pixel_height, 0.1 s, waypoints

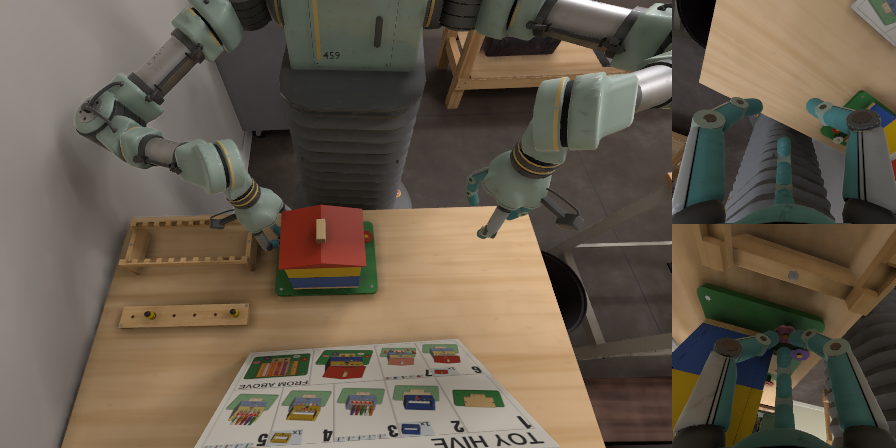R -137 651 311, 28 96 -7, 24 0 97, 14, tips 0 -16 146, 14 8 147, -12 7 147. L 258 516 281, 1 100 0, -46 0 -89, 57, tips 0 37 147, 31 -18 146, -32 -18 147. Base. Camera 705, -3 89 46, 100 3 0

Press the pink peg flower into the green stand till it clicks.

R282234054500500500491t500504501i495497500m505497500 L489214189499500501501t500500500i501500500m500500500 B500500500
